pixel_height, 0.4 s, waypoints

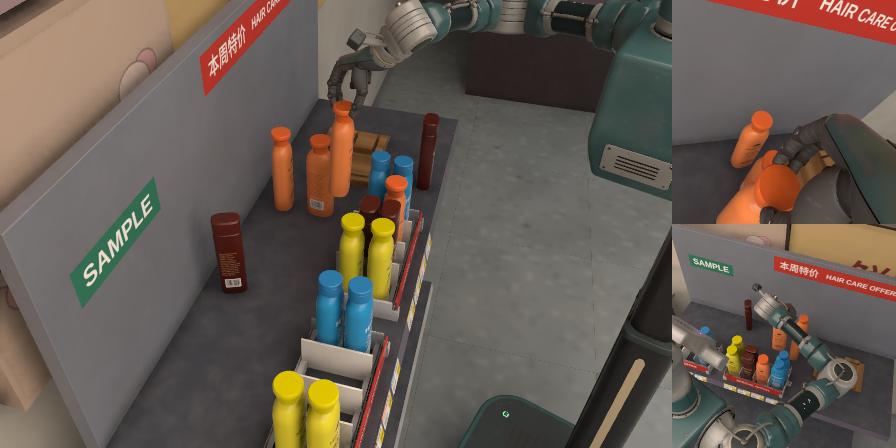R 25 629 1084, -19 98 -12, -58 -1 81, 36, tips 15 21 124, 24 72 125, 6 72 125, -10 42 56, -22 42 51. Base. Camera 975, 1 65 76, 100 -1 0

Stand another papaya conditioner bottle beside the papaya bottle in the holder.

R364131316500516501486t502522494i498488497m500490497r500500500l501499500 B500500500
